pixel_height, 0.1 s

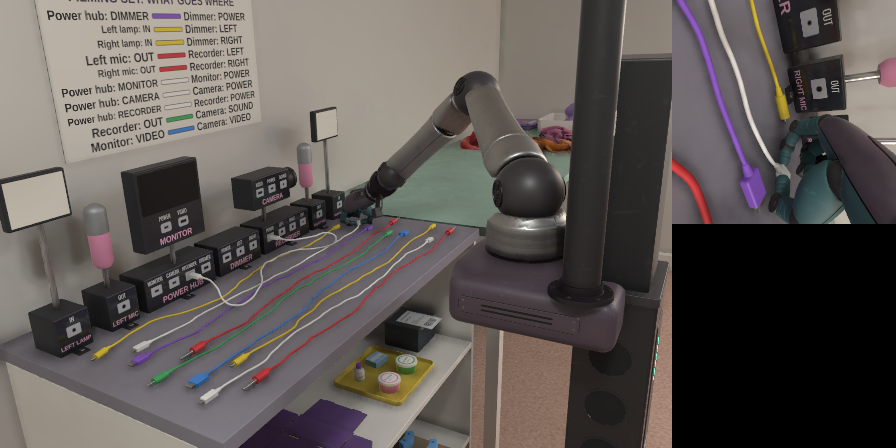R 43 516 1643, 12 81 57, -97 -4 25, 1, tips 18 34 106, 24 57 107, 6 43 71, -10 40 63, -21 39 57. Base. Camera 519, -1 30 95, 100 5 0

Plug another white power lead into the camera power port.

R358224000499500500499t502513494i497488494m500500498r500500498l501500499 B500500500
